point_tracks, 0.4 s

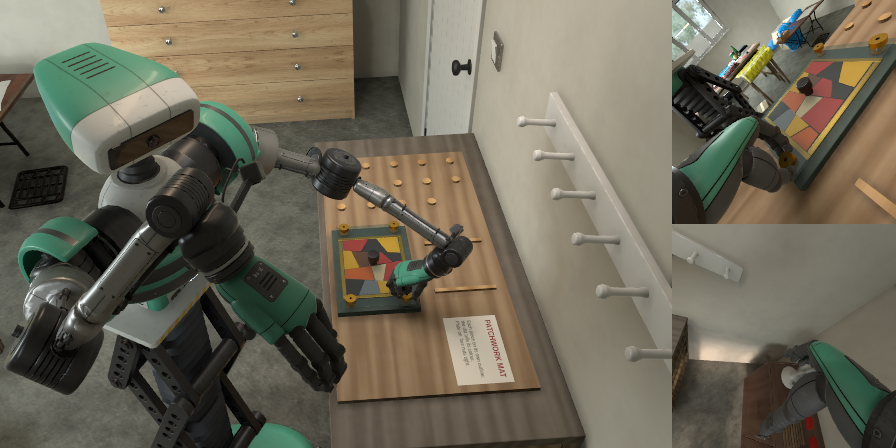R -50 144 790, 3 75 66, 89 28 -36, 96, tips 15 -12 123, 21 106 124, 4 106 125, -13 107 122, -28 104 102. L 177 173 1699, -1 74 67, 95 22 -23, 19, tips 16 -29 125, 24 -63 125, 6 -64 125, -10 -42 56, -22 -42 51. Base. Camera 1319, -4 -75 -66
0: (282.9, 274.7, 0.711)
1: (249.1, 330.7, 0.811)
2: (336.1, 364.9, 0.770)
3: (0.015, -0.012, 0.123)
4: (0.021, 0.106, 0.124)
5: (0.004, 0.106, 0.125)
6: (-0.013, 0.107, 0.122)
7: (-0.028, 0.104, 0.102)
10: (410.3, 258.6, 1.619)
11: (413.8, 294.5, 1.695)
12: (398.6, 290.6, 1.704)
13: (0.016, -0.029, 0.125)
14: (0.024, -0.063, 0.125)
15: (0.006, -0.064, 0.125)
16: (-0.010, -0.042, 0.056)
17: (-0.022, -0.042, 0.051)
base: (0.000, 0.000, 0.000)

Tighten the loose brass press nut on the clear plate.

0: (282.2, 275.3, 0.711)
1: (248.5, 331.2, 0.811)
2: (335.6, 365.4, 0.769)
10: (410.0, 258.4, 1.618)
11: (413.9, 293.5, 1.696)
12: (397.8, 291.3, 1.701)
13: (0.016, -0.028, 0.125)
14: (0.024, -0.063, 0.126)
15: (0.006, -0.065, 0.126)
16: (-0.010, -0.042, 0.057)
17: (-0.021, -0.042, 0.051)
